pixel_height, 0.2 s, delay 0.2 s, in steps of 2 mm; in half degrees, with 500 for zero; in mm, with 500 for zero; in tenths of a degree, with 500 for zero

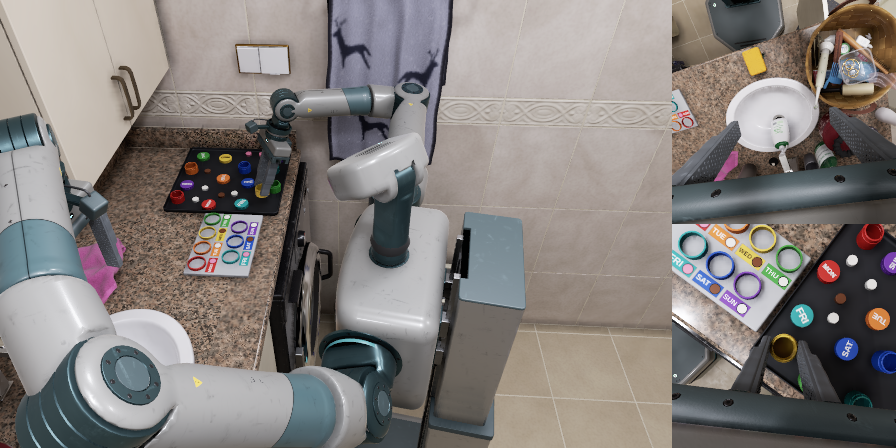R -222 965 1224, -31 94 -14, -42 0 91, 38. L -376 617 533, 0 100 0, -22 0 -98, 128. Base. Camera 1918, -1 67 74, 100 1 0

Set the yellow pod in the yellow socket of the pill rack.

R227200483500505500494 L087292650500500500500 B500500500
